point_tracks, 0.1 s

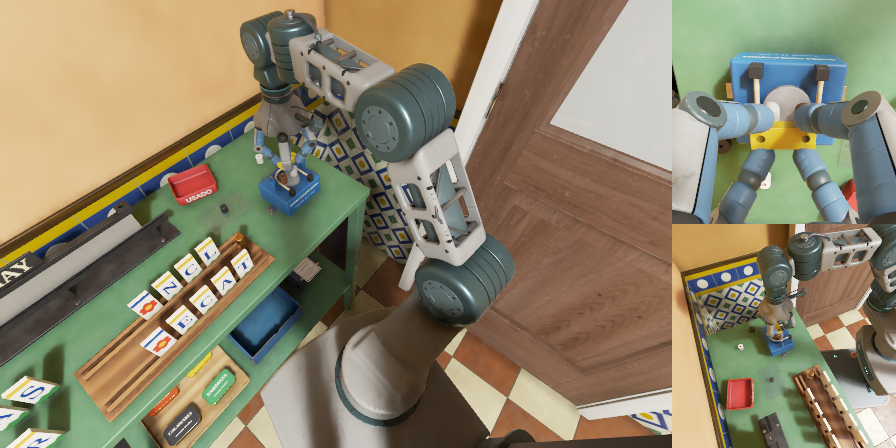R -112 -153 742, 0 59 81, -99 10 -7, 29, tips 0 -24 156, 24 0 157, 0 24 157, -24 0 157. Base. Camera 637, 0 -59 -81
0: (279.5, 112.3, 0.645)
1: (297.2, 156.1, 0.744)
2: (276.1, 157.9, 0.740)
3: (0.000, -0.024, 0.156)
4: (0.024, 0.000, 0.157)
5: (0.000, 0.024, 0.157)
6: (-0.024, 0.000, 0.157)
base: (0.000, 0.000, 0.000)

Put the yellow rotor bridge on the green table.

0: (293.5, 104.3, 0.635)
1: (306.2, 149.5, 0.734)
2: (291.5, 151.9, 0.729)
3: (0.000, -0.014, 0.152)
4: (0.007, 0.000, 0.149)
5: (0.000, 0.008, 0.150)
6: (-0.007, 0.000, 0.149)
